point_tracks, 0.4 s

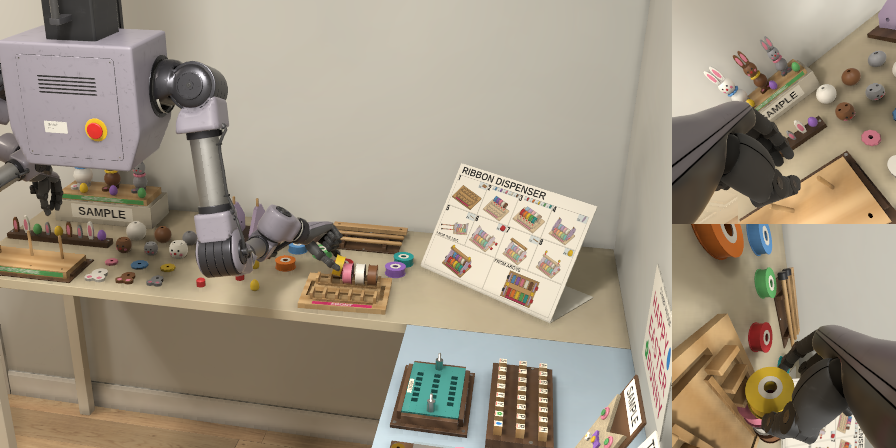R 6 93 2213, 71 68 17, 21 -43 88, 31, tips 15 14 124, 23 76 125, 5 45 63, -12 43 56, -28 41 51. L -759 -43 2279, 0 92 40, -21 39 -90, 20, tips 15 -30 125, 22 -65 126, 5 -64 125, -11 -40 67, -27 -37 59. Base. Camera 1849, 0 -92 -40
0: (304.0, 227.5, 2.193)
1: (335.3, 263.8, 2.190)
2: (339.4, 254.6, 2.235)
3: (0.015, 0.014, 0.124)
4: (0.023, 0.076, 0.125)
5: (0.005, 0.045, 0.063)
6: (-0.012, 0.043, 0.056)
7: (-0.028, 0.041, 0.051)
10: (44.1, 164.5, 2.231)
11: (46.4, 209.8, 2.261)
12: (54.0, 204.2, 2.297)
13: (0.015, -0.030, 0.125)
14: (0.022, -0.065, 0.126)
15: (0.005, -0.064, 0.125)
16: (-0.011, -0.040, 0.067)
17: (-0.027, -0.037, 0.059)
base: (0.000, 0.000, 0.000)

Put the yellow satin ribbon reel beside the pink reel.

0: (301.1, 233.1, 2.201)
1: (335.6, 265.2, 2.200)
2: (338.5, 258.6, 2.231)
3: (0.021, 0.050, 0.115)
4: (0.020, 0.042, 0.114)
5: (0.005, 0.044, 0.063)
10: (44.1, 164.4, 2.231)
11: (46.4, 209.8, 2.261)
12: (54.1, 204.1, 2.297)
13: (0.015, -0.029, 0.125)
14: (0.022, -0.064, 0.126)
16: (-0.011, -0.041, 0.066)
